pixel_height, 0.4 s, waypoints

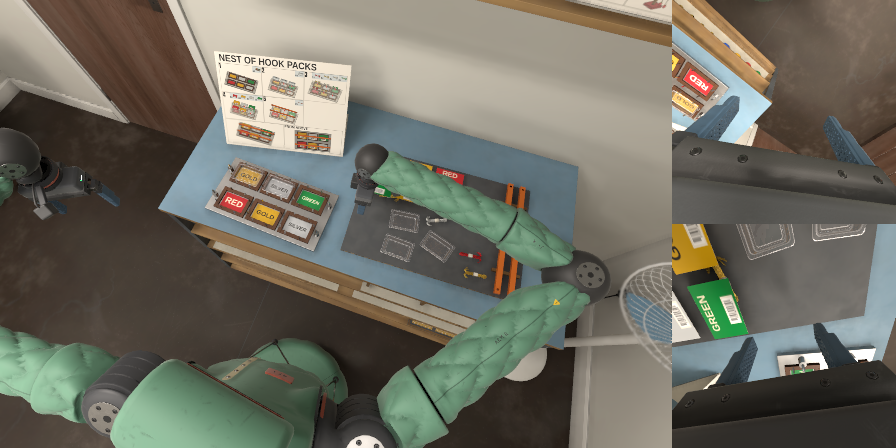R 101 899 446, 0 100 1, -25 0 -97, 74. L -570 708 332, 0 100 0, -98 0 -17, 110. Base. Camera 1000, 2 93 37, 100 -2 0

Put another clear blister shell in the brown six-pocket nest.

R404213079500494499500 L087204291 B500500500
